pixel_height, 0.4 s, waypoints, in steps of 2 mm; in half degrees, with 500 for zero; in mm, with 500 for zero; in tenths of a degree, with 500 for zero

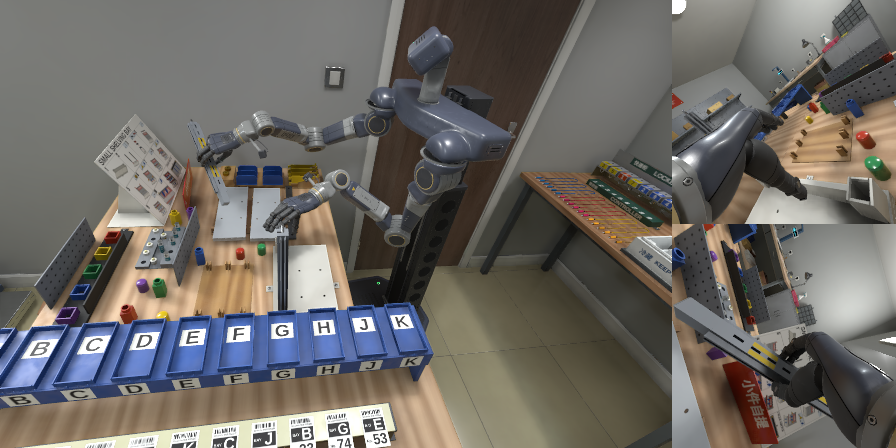R -395 586 1066, -56 80 21, -66 -28 -69, 35, tips 16 28 124, 23 78 125, 6 78 125, -10 41 58, -19 36 58. L -106 644 790, -39 83 -40, 65 55 52, 96, tips 15 12 123, 21 -106 124, 4 -106 125, -13 -107 122, -28 -104 102. Base. Camera 1610, 6 61 79, 100 -10 0

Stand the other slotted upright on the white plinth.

R211160515500500501485t503531488i499483497m500484496r500500499l501500500 L282227484500500501500 B399524546
